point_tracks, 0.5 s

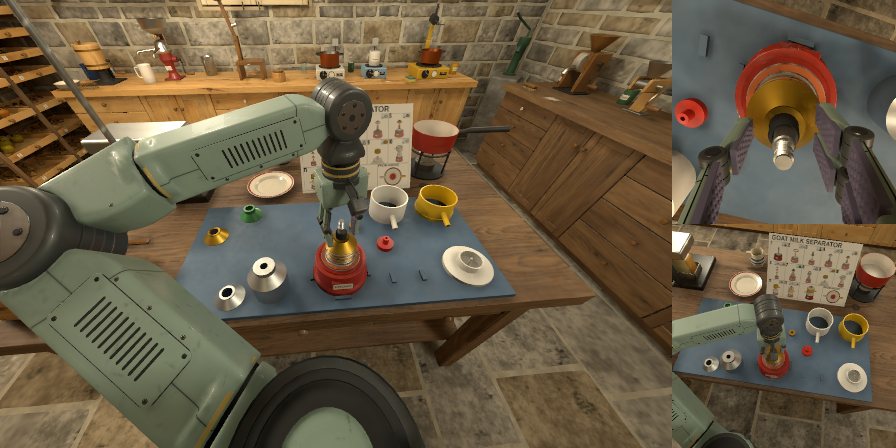R 11 15 486, 2 71 71, -94 26 -24, 51. Base. Head -5 45. Camera 528, 0 -71 -71
0: (339.8, 183.7, 0.401)
1: (355.1, 225.4, 0.494)
2: (324.7, 234.2, 0.477)
base: (0.000, 0.000, 0.000)
head: (-0.086, 0.785)

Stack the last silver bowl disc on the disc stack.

0: (313.0, 161.4, 0.355)
1: (335.8, 211.1, 0.450)
2: (299.6, 221.9, 0.430)
